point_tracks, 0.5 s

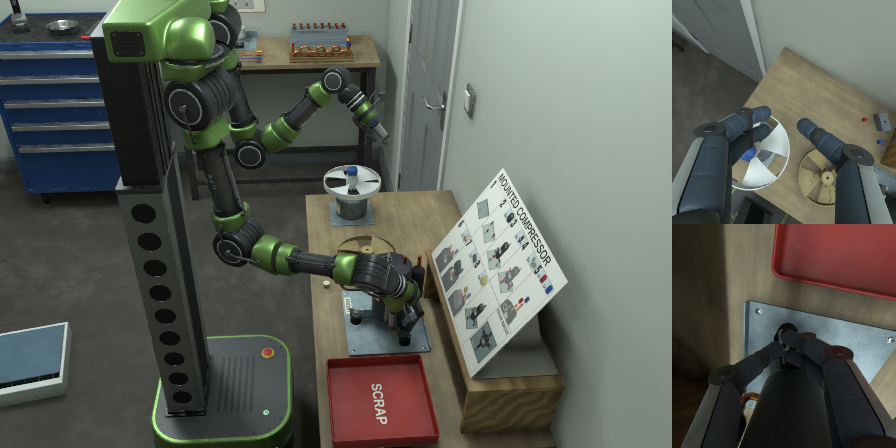R 175 264 1577, 14 78 62, -93 31 -19, 0, tips 0 -10 145, 12 7 147, -12 8 146. L 137 -261 1892, 45 53 72, 52 50 -69, 29, tips 0 23 146, 12 -22 146, -12 -22 147. Base. Camera 2017, 1 -81 -59
0: (400.7, 293.6, 1.503)
1: (407.7, 325.6, 1.579)
2: (400.5, 328.3, 1.575)
3: (0.000, -0.010, 0.145)
4: (0.012, 0.007, 0.147)
5: (-0.012, 0.008, 0.146)
10: (363.7, 111.4, 1.805)
11: (384.6, 140.6, 1.875)
12: (375.4, 134.0, 1.909)
13: (0.000, 0.023, 0.146)
14: (0.012, -0.022, 0.146)
15: (-0.012, -0.022, 0.147)
base: (0.000, 0.000, 0.000)

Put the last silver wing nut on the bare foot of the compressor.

0: (400.2, 297.8, 1.496)
1: (416.9, 323.6, 1.581)
2: (391.5, 333.4, 1.571)
3: (0.000, -0.035, 0.145)
4: (0.012, 0.033, 0.147)
5: (-0.012, 0.032, 0.146)
10: (363.8, 111.4, 1.805)
11: (384.7, 140.6, 1.875)
12: (375.5, 134.1, 1.909)
13: (0.000, 0.024, 0.146)
14: (0.012, -0.023, 0.146)
